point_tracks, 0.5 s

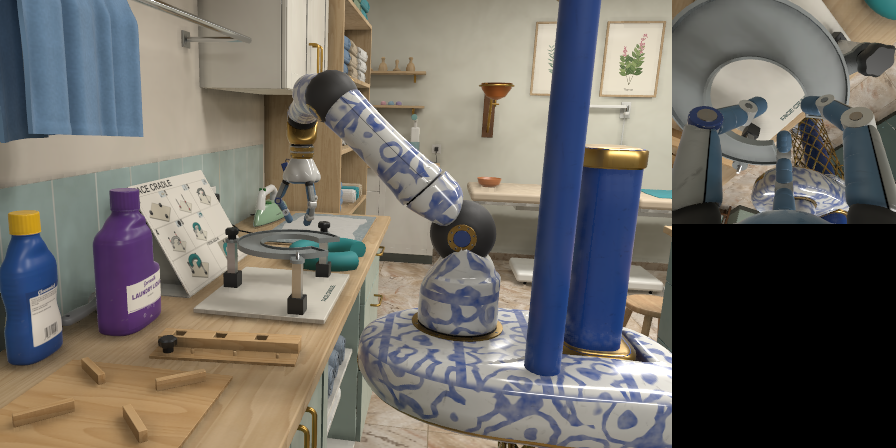R -86 -15 1373, -2 98 20, 100 2 2, 41, tips 0 -28 146, 25 14 147, -25 14 147. Base. Camera 452, 2 -98 -20
0: (300.7, 168.6, 1.348)
1: (288.0, 216.5, 1.372)
2: (312.5, 217.0, 1.373)
3: (0.000, -0.028, 0.146)
4: (0.025, 0.014, 0.147)
5: (-0.025, 0.014, 0.147)
base: (0.000, 0.000, 0.000)

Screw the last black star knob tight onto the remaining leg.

0: (270.1, 172.6, 1.243)
1: (261.3, 226.9, 1.242)
2: (279.0, 222.8, 1.291)
3: (0.000, -0.029, 0.146)
4: (0.024, 0.014, 0.147)
